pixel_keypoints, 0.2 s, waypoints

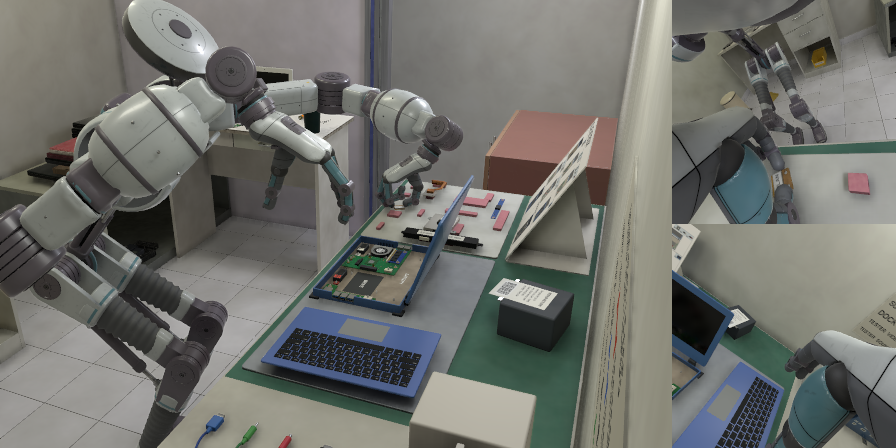R -50 -32 1144, 2 91 41, 94 12 -32, 119, tips 21 -14 152, 30 130 154, 6 130 155. L 180 -47 1908, 1 91 41, 99 -7 15, 10, tips 24 -35 133, 27 -78 135, 9 -54 83. Base. Camera 754, -1 -91 -41

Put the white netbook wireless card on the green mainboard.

R468371500t500500500 L562417500564475500558475501t501497499i500503499m500500497
